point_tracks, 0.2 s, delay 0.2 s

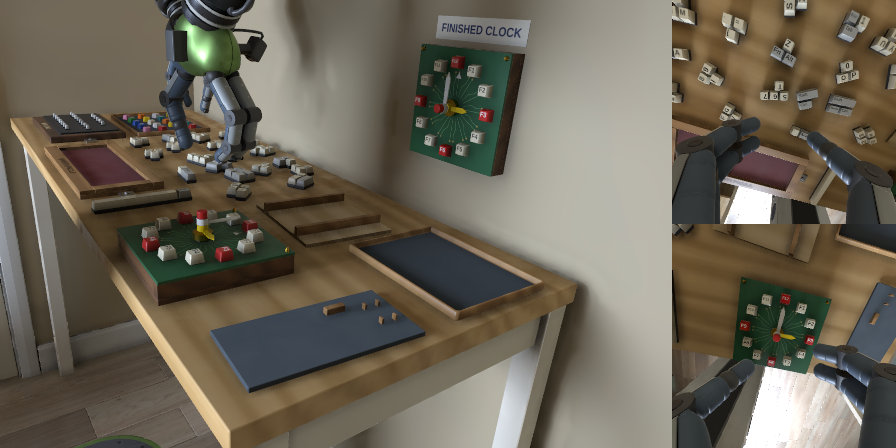R -153 -89 626, -6 93 37, 80 27 -54, 60, tips 0 -39 138, 12 37 138, -12 38 139. L -278 -239 1030, -6 93 36, 77 27 -58, 50, tips 0 34 145, 12 -34 146, -12 -33 147. Base. Camera 1129, 6 -93 -37
0: (203.0, 41.6, 0.582)
1: (184.4, 141.8, 0.647)
2: (229.2, 154.6, 0.604)
3: (0.000, -0.039, 0.138)
4: (0.012, 0.037, 0.138)
5: (-0.012, 0.038, 0.139)
10: (189.9, 35.6, 0.986)
11: (203.9, 103.1, 1.009)
12: (181.8, 98.1, 1.050)
13: (0.000, 0.034, 0.145)
14: (0.012, -0.034, 0.146)
15: (-0.012, -0.033, 0.147)
base: (0.000, 0.000, 0.000)

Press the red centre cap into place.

done
